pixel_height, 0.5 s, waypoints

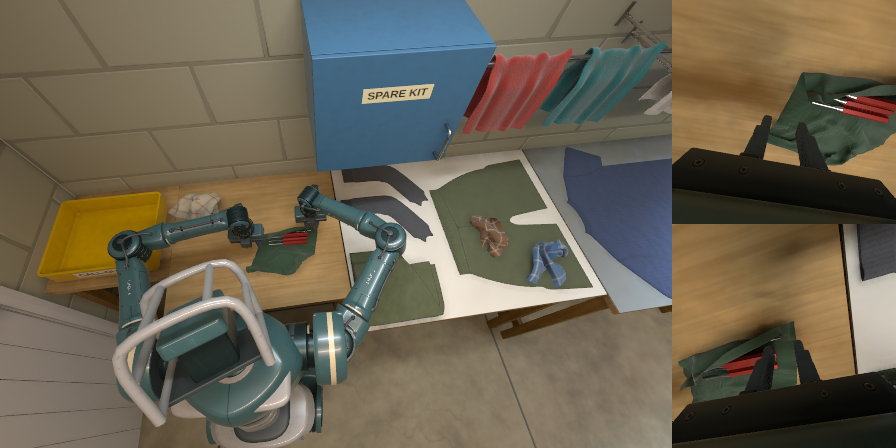R -70 1018 566, -1 100 8, 100 0 9, 28. L -282 1000 472, -2 100 6, 100 1 10, 35. Base. Camera 1080, 2 87 49, 100 -2 0

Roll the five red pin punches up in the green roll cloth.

R313222063501500500500 L255232082503500500500
